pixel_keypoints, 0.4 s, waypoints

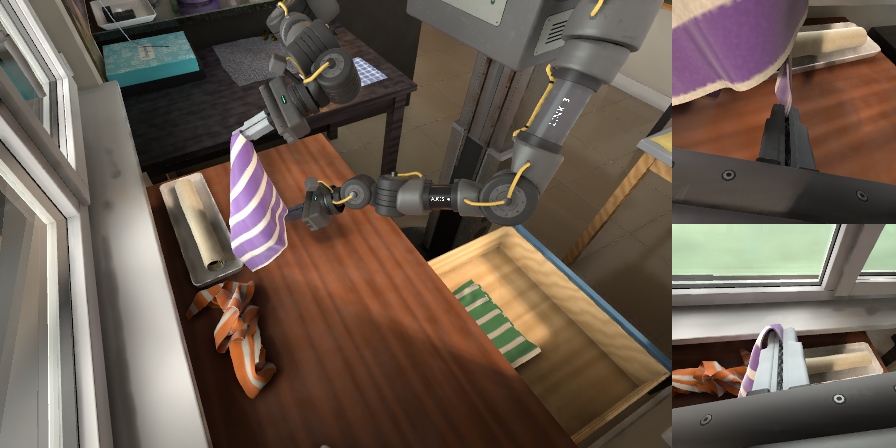R -177 -164 701, -87 47 17, -39 -85 35, 2. L -128 -19 937, -87 26 41, 8 -76 65, 2. Camera 1606, -1 -65 -76

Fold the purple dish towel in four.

R460320498406372496406365499 L489467500449485498447490503
